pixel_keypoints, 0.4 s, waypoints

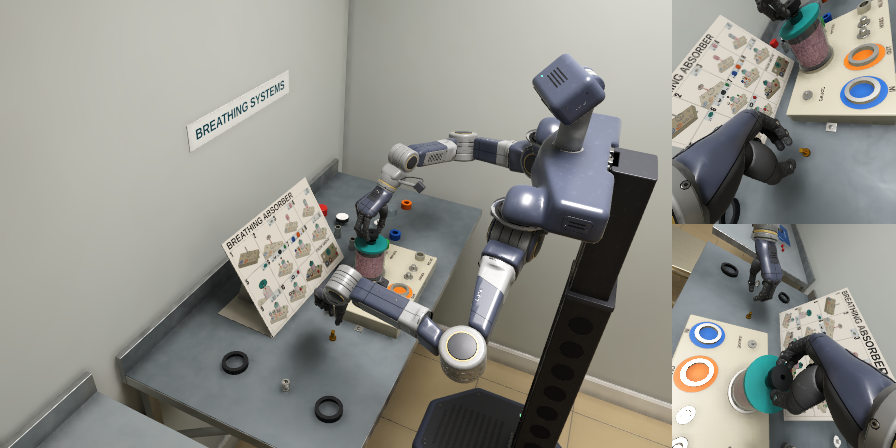R 105 27 1597, -3 83 56, -80 32 -51, 35, tips 14 20 124, 25 70 126, 7 70 125, -10 40 60, -21 40 55. L 0 242 1432, -3 83 56, 24 55 -80, 20, tips 15 -30 124, 24 -64 125, 6 -64 125, -10 -40 66, -21 -39 59. Base. Camera 1928, 3 -83 -56

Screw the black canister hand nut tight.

R537460500542514490528512510t505517497i498490497m500491497r500500497l500501497 L501583500501641502497629498t500500500i500500500m500500500r500500500l500500501 B500500500
